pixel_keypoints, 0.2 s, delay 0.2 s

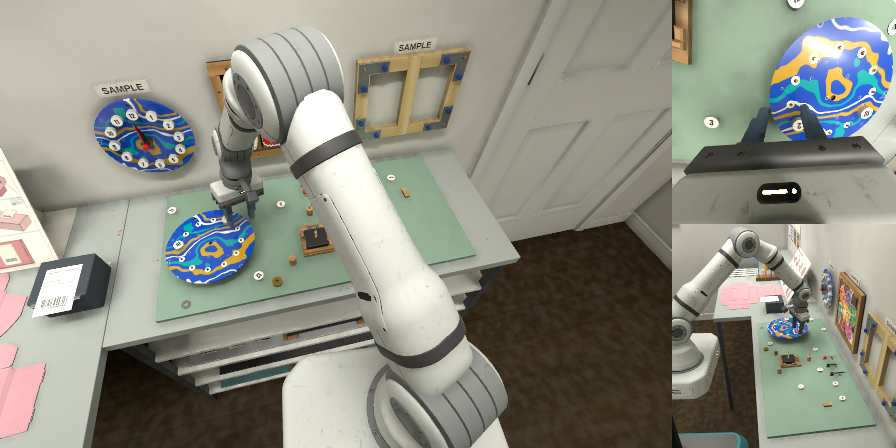R -243 -17 843, -14 67 73, -78 38 -50, 46. Base. Head -7 53. Camera 748, 0 -60 -80

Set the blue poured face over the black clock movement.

R402442518417487516393501517 B500500500 E500500
